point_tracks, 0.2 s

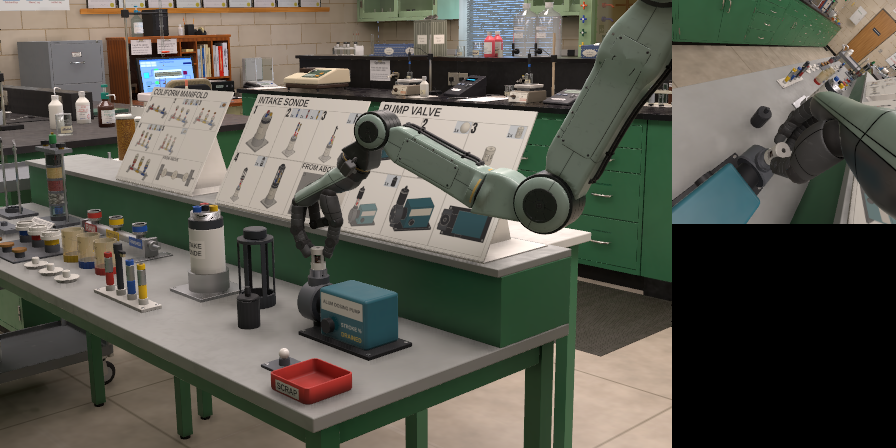R -35 46 1771, 2 98 21, -87 -8 48, 20, tips 20 35 149, 30 75 150, 8 75 150, -13 48 75. Base. Camera 578, -2 -98 -21
0: (315.3, 185.6, 1.746)
1: (326.1, 247.9, 1.761)
2: (308.0, 245.9, 1.781)
3: (0.020, 0.035, 0.149)
4: (0.030, 0.075, 0.150)
5: (0.008, 0.075, 0.150)
6: (-0.013, 0.048, 0.075)
base: (0.000, 0.000, 0.000)

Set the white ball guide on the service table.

0: (315.3, 185.6, 1.746)
1: (322.8, 247.7, 1.765)
2: (311.3, 246.4, 1.777)
3: (0.020, 0.043, 0.147)
4: (0.030, 0.072, 0.149)
5: (0.008, 0.071, 0.149)
6: (-0.013, 0.049, 0.072)
